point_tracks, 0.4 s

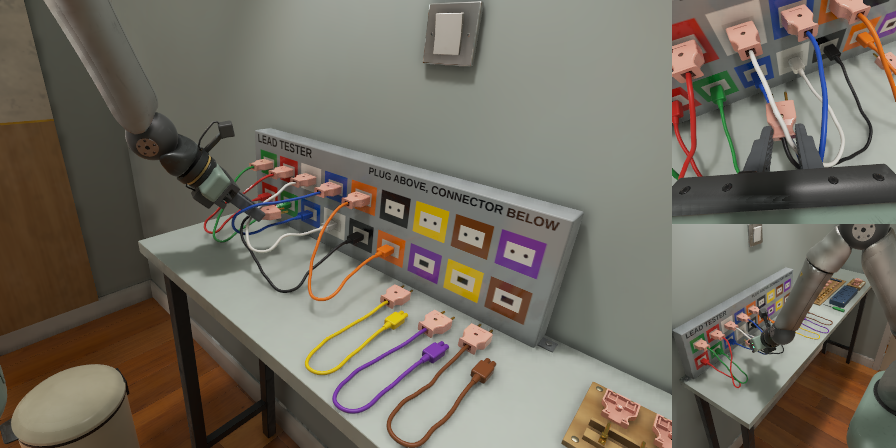R -157 -25 769, 62 52 59, 44 39 -81, 25. Camera 403, 4 -91 -41
0: (203.4, 173.1, 0.699)
1: (250.7, 205.8, 0.787)
2: (257.2, 214.3, 0.751)

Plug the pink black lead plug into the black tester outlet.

0: (201.1, 135.1, 0.639)
1: (250.6, 174.9, 0.730)
2: (257.9, 180.6, 0.702)
